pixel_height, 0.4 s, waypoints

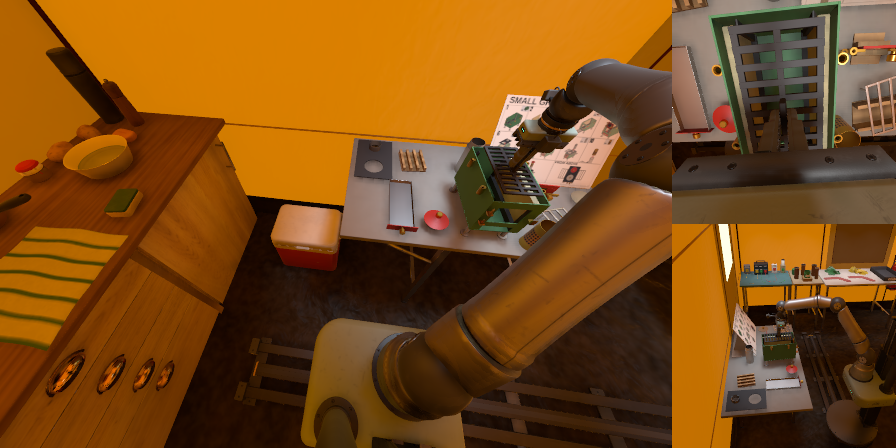R 517 437 515, 1 99 10, 100 0 -9, 8. Base. Camera 668, 0 82 57, 100 0 0

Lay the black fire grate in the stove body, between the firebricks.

R502177170501500500493 B500500500
